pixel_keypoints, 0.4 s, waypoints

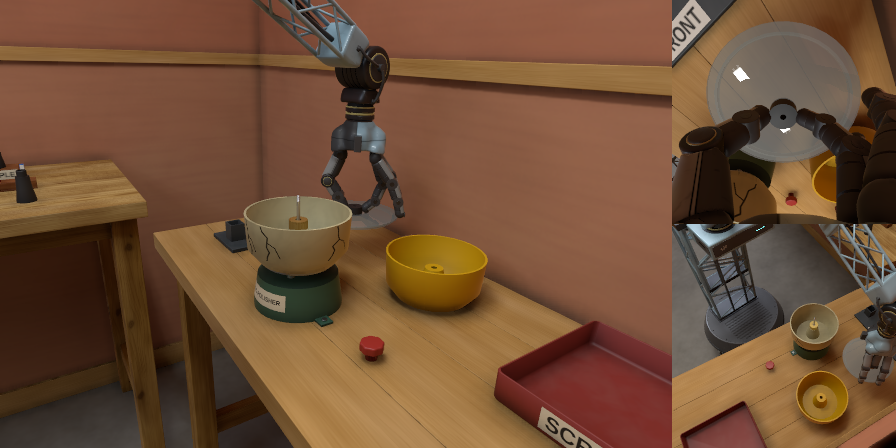R 42 -47 995, -4 94 33, 100 6 -6, 27, tips 0 -27 175, 30 94 176, 0 23 177, -30 95 176. Camera 420, 3 -94 -34

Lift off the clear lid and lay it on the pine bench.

R521438533512516532525516532t500516494i500500500m500475490r500499500
